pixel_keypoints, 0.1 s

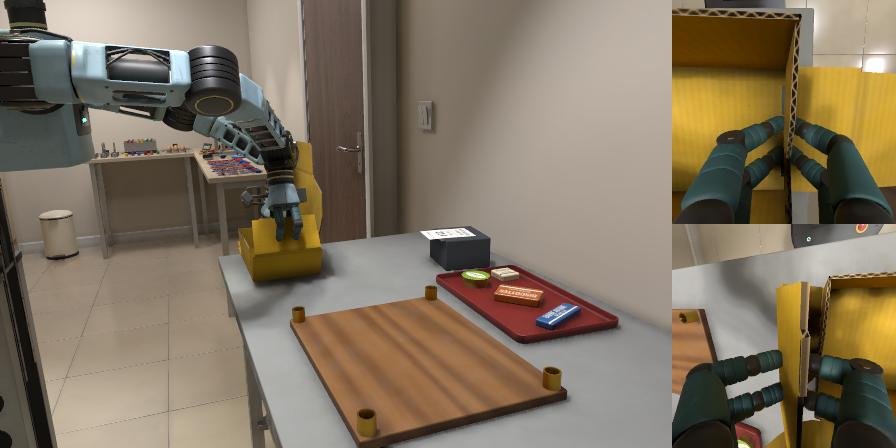R -106 46 1120, 12 99 -6, -25 9 96, 0, tips 19 -7 107, 19 7 108, -19 7 108, -19 -6 108. L -179 60 1381, -15 97 19, -29 -22 93, 0, tips 19 8 130, 19 -5 130, -19 -5 130, -19 8 130. Base. Camera 401, -4 -97 -24

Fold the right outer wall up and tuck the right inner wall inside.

R442449534450522518450525517t500504497i500491493m500490492r500509494 L439474503432537502433540502t500485493i500522487m500524486r500474486
